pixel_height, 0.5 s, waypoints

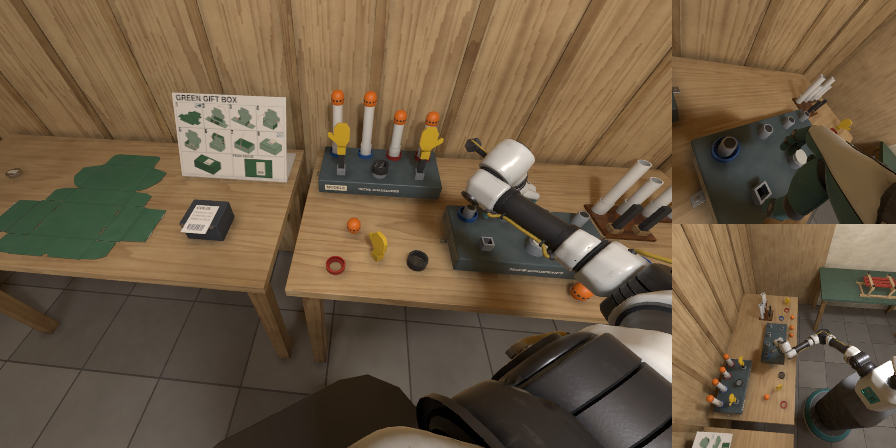R 423 530 520, 1 100 2, 90 -2 43, 71, tips 15 4 124, 24 90 126, 6 89 125, -10 40 66, -21 40 59. Base. Head -25 48. Camera 721, 0 75 66, 100 0 0

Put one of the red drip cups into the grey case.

R434206180499430500501t500500500i500501500m500500500r500500500l500499501
